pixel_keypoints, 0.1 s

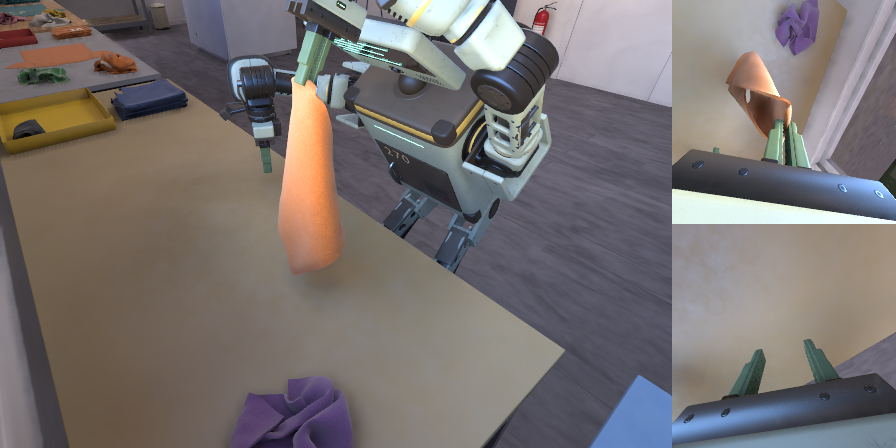R -184 -163 1012, -1 80 61, -23 -59 77, 54. L -46 -221 580, -35 88 31, -68 0 -74, 6. Base. Camera 626, 0 -79 -61

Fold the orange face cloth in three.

R425341499431417500429397500 L497156499465279502474284496 B493473482
